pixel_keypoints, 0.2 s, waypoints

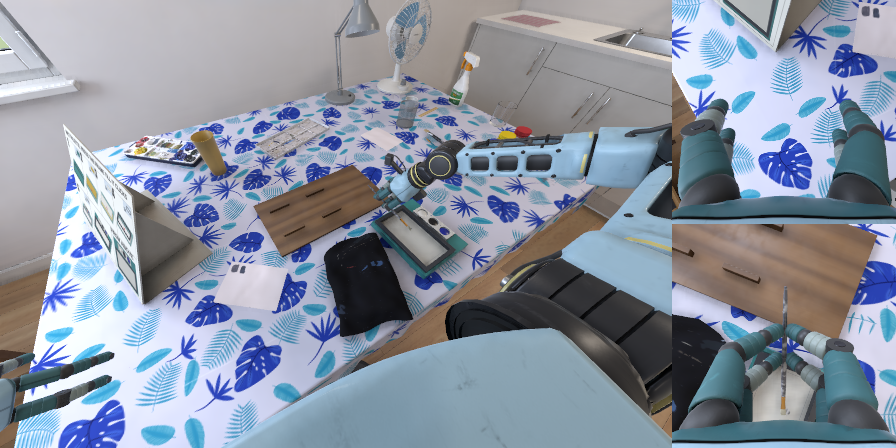R 138 -74 664, -44 28 85, 56 -66 50, 0, tips 19 -7 130, 19 9 130, -19 8 130, -19 -8 131. L -456 244 372, -1 13 99, 100 -1 1, 112, tips 19 66 131, 19 -66 131, -19 -66 131, -19 66 131. Base. Head -26 52. Camera 565, 0 -61 -79

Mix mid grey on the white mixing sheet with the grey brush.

R574429469t500509496i500483491m500482491r500520489 L119799500 B500500500
